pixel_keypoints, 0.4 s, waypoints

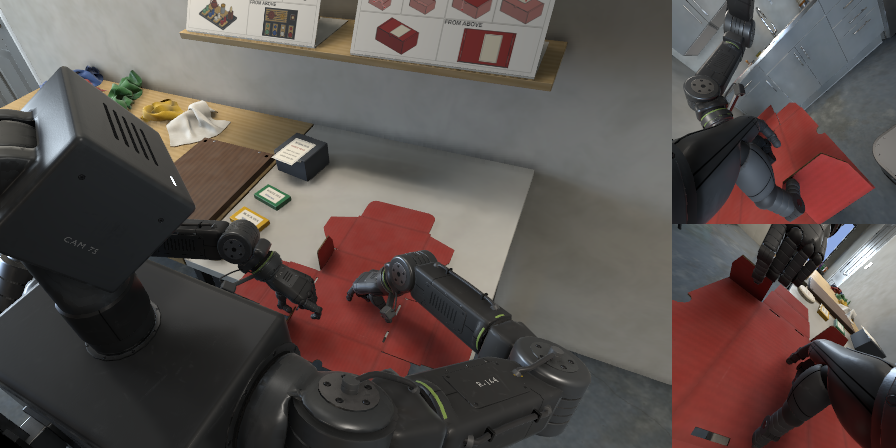R 69 181 978, 8 72 69, -80 -37 47, 62, tips 12 -12 103, 13 89 104, 5 37 62, -8 34 56, -18 33 50. L -68 186 922, 20 75 63, -88 -14 45, 29, tips 13 -10 91, 13 -68 91, 5 -36 62, -8 -34 56, -18 -33 50. Base. Camera 817, -8 -72 -69

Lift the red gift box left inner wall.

R529577509543641511518619505t508519504i501487503m501500501r500500499l499500501 L407545527422605520440604527t500500500i500500500m499500500r500500500l500500500 B499499500
